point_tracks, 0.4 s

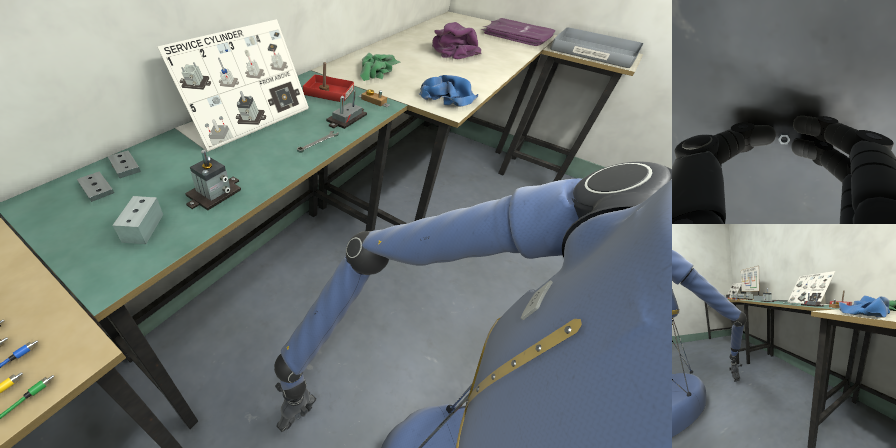R -144 695 1318, -5 72 69, 66 -50 56, 19, tips 0 -21 159, 15 20 160, -15 20 160. Base. Camera 1420, 4 -72 -69
0: (294.3, 402.4, 1.234)
1: (291.4, 419.1, 1.307)
2: (299.2, 410.5, 1.329)
3: (0.000, -0.021, 0.159)
4: (0.015, 0.020, 0.160)
5: (-0.015, 0.020, 0.160)
base: (0.000, 0.000, 0.000)

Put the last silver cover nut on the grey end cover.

0: (294.6, 402.7, 1.235)
1: (292.7, 418.3, 1.310)
2: (298.5, 411.9, 1.327)
3: (0.000, -0.016, 0.159)
4: (0.015, 0.015, 0.160)
5: (-0.015, 0.015, 0.160)
